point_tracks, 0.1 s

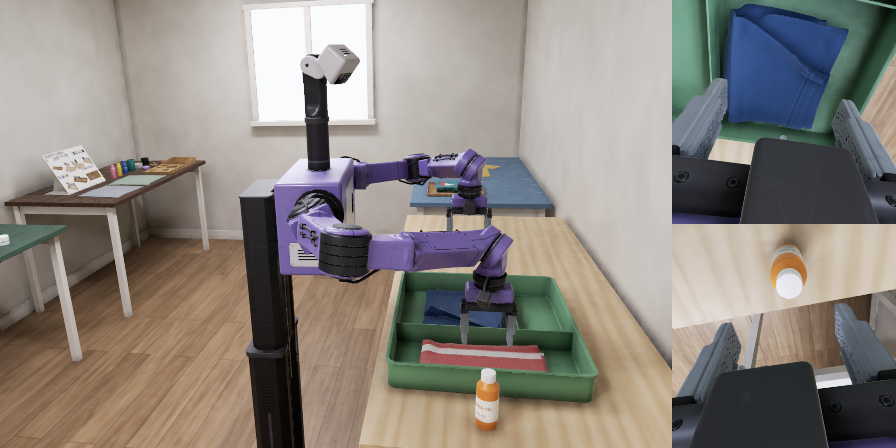R 329 247 1192, 4 95 30, 98 2 -19, 84. L 383 36 1583, 4 95 30, -98 -2 19, 94. Base. Camera 831, -4 -95 -30
0: (488.2, 285.8, 1.157)
1: (461.4, 335.0, 1.202)
2: (510.8, 337.9, 1.182)
10: (468.3, 195.3, 1.548)
11: (447.1, 235.1, 1.594)
12: (487.4, 235.9, 1.572)
base: (0.000, 0.000, 0.000)

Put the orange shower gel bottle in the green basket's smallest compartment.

0: (489.3, 299.2, 1.170)
1: (462.8, 347.5, 1.216)
2: (511.6, 350.4, 1.196)
10: (468.4, 195.4, 1.548)
11: (447.2, 235.1, 1.594)
12: (487.5, 236.0, 1.572)
